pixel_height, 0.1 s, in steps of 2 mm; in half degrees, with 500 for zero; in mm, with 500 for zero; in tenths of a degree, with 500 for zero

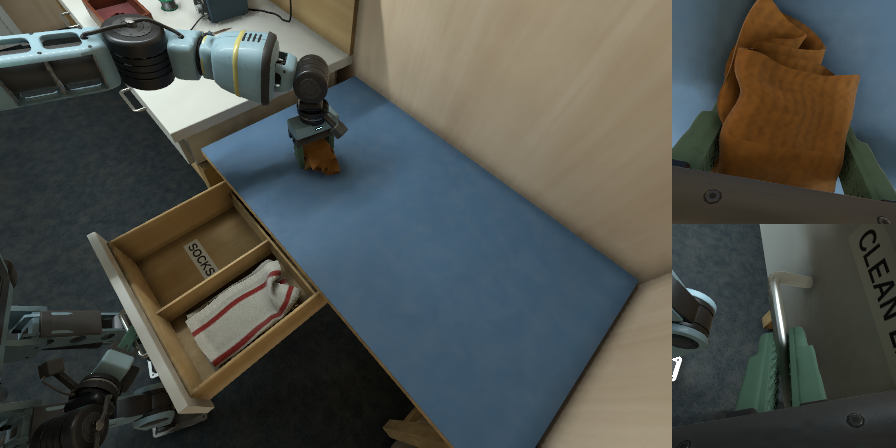R -403 706 139, -13 55 82, 59 -62 52, 10. L -20 573 554, 4 100 -6, -86 0 -51, 71. Base. Camera 1426, 5 85 53, 100 -6 0

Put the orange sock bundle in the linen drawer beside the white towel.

R127335360501500502491 L313157425500500500490 B500500500
